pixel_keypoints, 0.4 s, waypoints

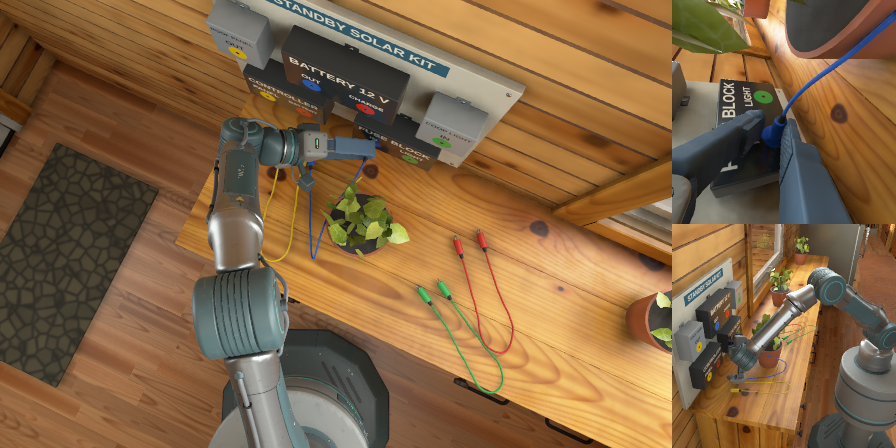R 54 -144 1074, 91 -1 42, -42 1 91, 24. Base. Camera 1154, 0 -14 -99

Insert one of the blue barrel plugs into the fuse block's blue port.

R447382490509383490500387490 B500500500
